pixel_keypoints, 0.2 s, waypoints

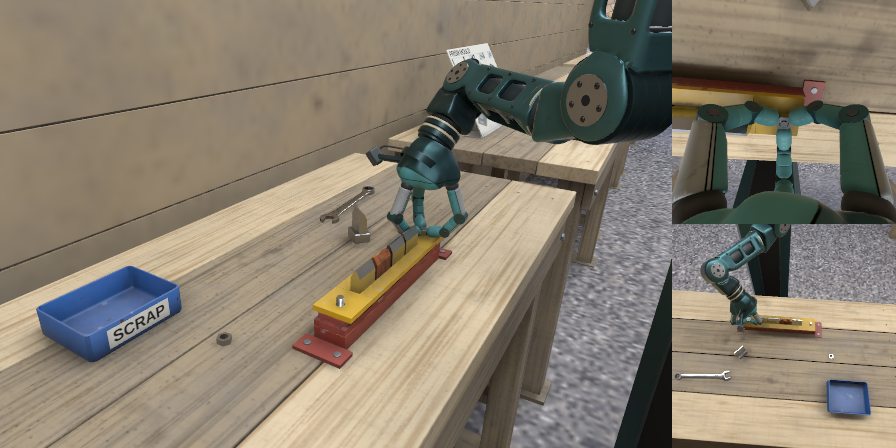R 141 18 822, -1 91 40, 85 -21 49, 14, tips 0 -16 136, 13 8 136, -13 8 136. Base. Camera 389, 1 -92 -40

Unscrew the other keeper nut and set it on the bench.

R590410500572514513595517486t500500501i500500501m498501500 B499500500
